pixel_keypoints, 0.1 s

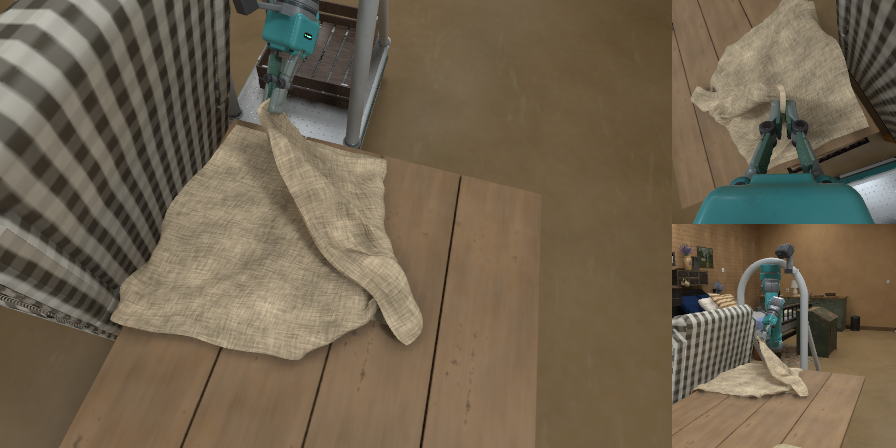R -103 -198 606, -30 89 34, -77 -44 47, 4. Camera 1463, 4 -45 -89

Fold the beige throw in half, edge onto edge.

R445220546430334553419324555
